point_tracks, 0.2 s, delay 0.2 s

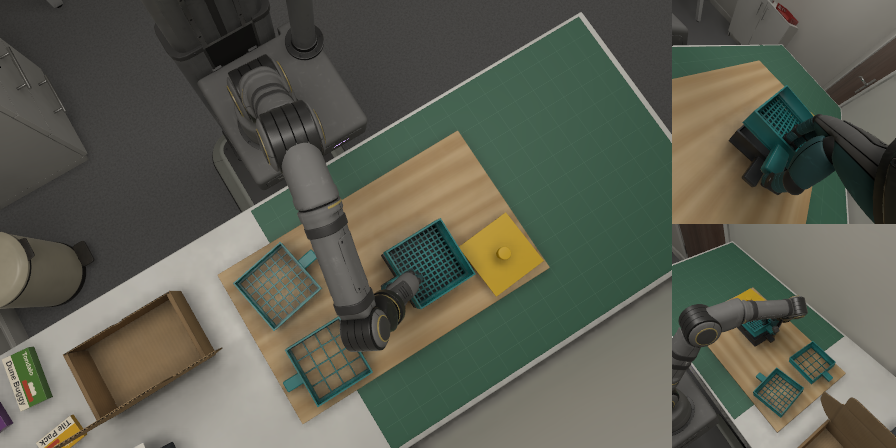R 117 119 935, -6 11 99, 85 -52 11, 36, tips 13 13 104, 17 61 105, 3 61 106. Base. Camera 1045, 0 -14 -99
0: (407.7, 284.7, 0.816)
1: (383.0, 291.4, 0.932)
2: (406.9, 276.3, 0.938)
3: (0.013, 0.013, 0.104)
4: (0.017, 0.061, 0.105)
5: (0.003, 0.061, 0.106)
base: (0.000, 0.000, 0.000)

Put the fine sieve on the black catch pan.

0: (406.5, 284.0, 0.827)
1: (386.0, 288.8, 0.944)
2: (403.6, 277.7, 0.948)
3: (0.013, 0.030, 0.101)
4: (0.017, 0.050, 0.103)
5: (0.004, 0.055, 0.104)
